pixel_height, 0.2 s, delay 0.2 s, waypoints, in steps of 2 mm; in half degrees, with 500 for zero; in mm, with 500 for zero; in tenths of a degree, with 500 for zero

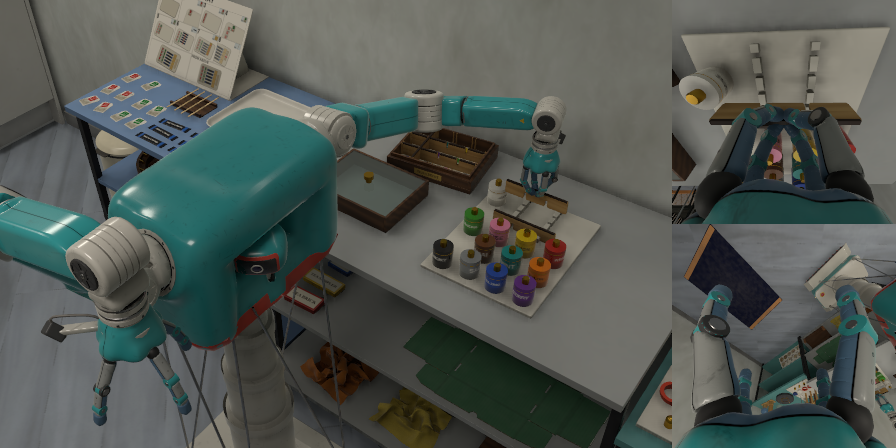R -271 803 646, 0 100 0, 60 0 80, 126, tips 0 -73 123, 72 0 123, 0 72 123, -72 0 123. L 452 1204 1522, 0 100 -1, 99 0 10, 3, tips 0 8 122, 9 0 122, 0 -9 123, -9 0 122. Base. Camera 2109, -2 65 76, 100 3 0

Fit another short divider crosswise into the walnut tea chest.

R143377653i500500500r500500500 L520169467500530500497t500476481i466500467m500536466r535500467 B501500500
